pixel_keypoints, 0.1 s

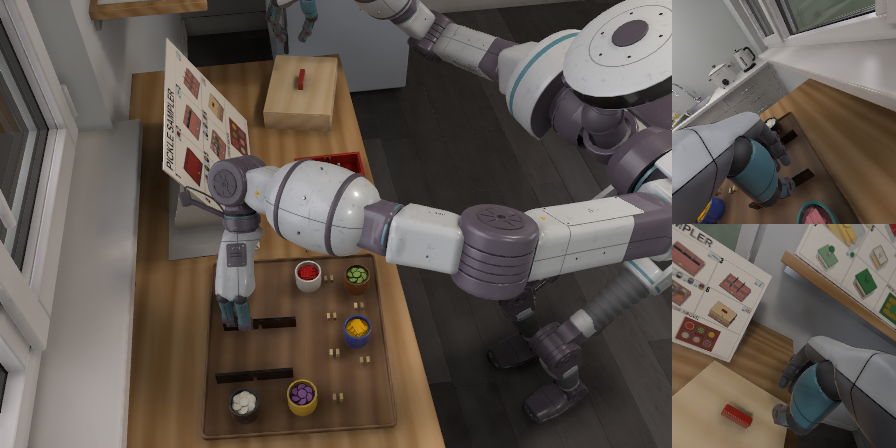R -108 -471 1634, -6 65 76, -100 -10 0, 27, tips 22 34 153, 30 82 155, 6 82 154. L -180 159 1219, 0 66 75, -6 -75 66, 20, tips 21 -38 153, 30 -78 155, 5 -78 155. Base. Camera 1102, 0 -65 -76

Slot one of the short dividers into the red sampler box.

R456152500466218500445215500t500500500i500500500m500501500 L395570501403612503402643500t500500500i500499500m500501500 B500500500
